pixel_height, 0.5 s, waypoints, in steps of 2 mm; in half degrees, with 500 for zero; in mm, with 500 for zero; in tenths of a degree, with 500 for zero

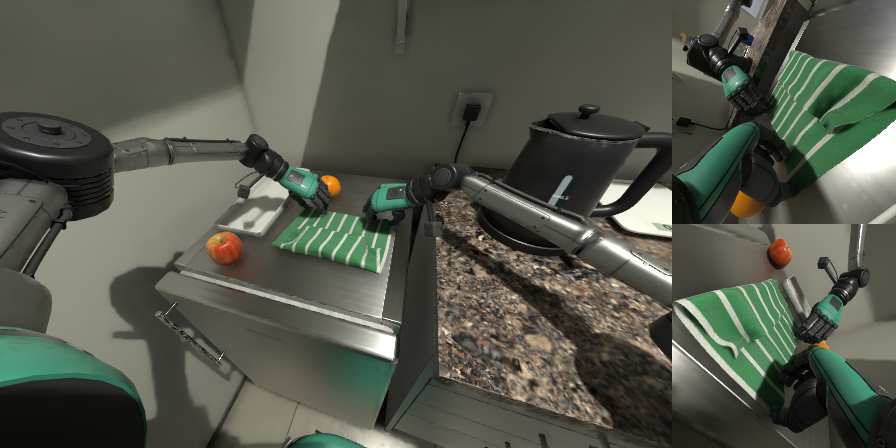R 100 396 453, 0 93 37, -96 -10 26, 34, tips 12 18 124, 21 68 126, 4 67 126, -13 66 122, -28 73 110. L -86 397 525, 20 93 30, -91 5 42, 33, tips 13 -21 124, 21 -70 125, 4 -68 125, -12 -68 121, -28 -70 109. Base. Camera 1263, -4 66 75, 100 5 0

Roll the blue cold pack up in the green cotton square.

R378221431502500508479t503500500i500489500m500488500r500488499l500490500 L314208433498499497485t501494500i500510500m500509500r500510500l500510500 B500500500
